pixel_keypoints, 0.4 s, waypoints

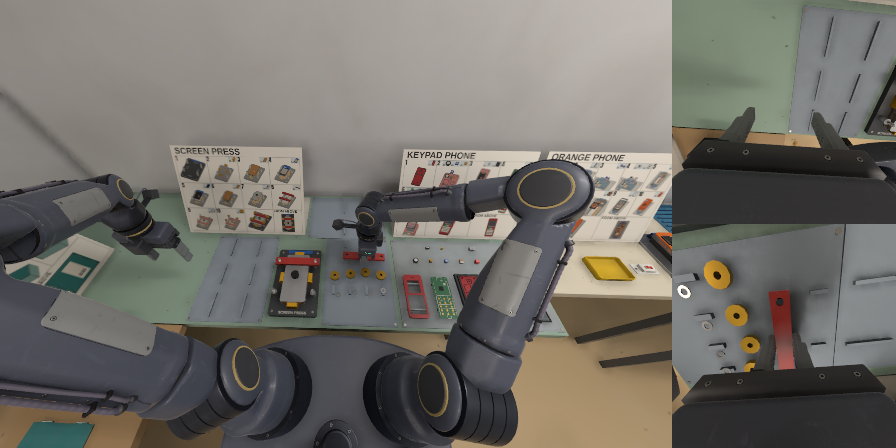R 90 101 730, 0 62 78, 7 -78 62, 23. L -442 85 599, 0 62 78, 100 3 -2, 82. Base. Camera 665, 0 -62 -79

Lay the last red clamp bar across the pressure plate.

R519508417516546437516538419 L305505499 B500500500
